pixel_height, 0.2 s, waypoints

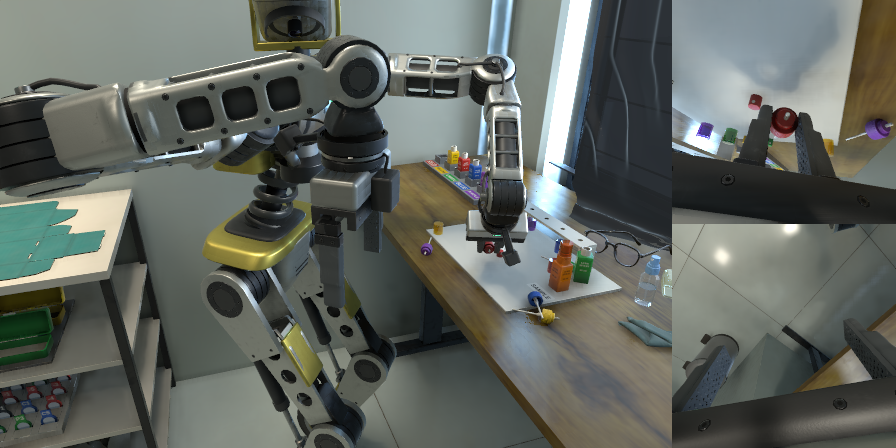R 12 282 470, 0 100 0, 38 0 92, 110. L 310 517 925, 10 80 59, -99 1 16, 24. Base. Camera 569, -2 44 90, 100 3 0

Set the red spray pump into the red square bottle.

R354264287500500500500 L484228068483486502478 B500500500
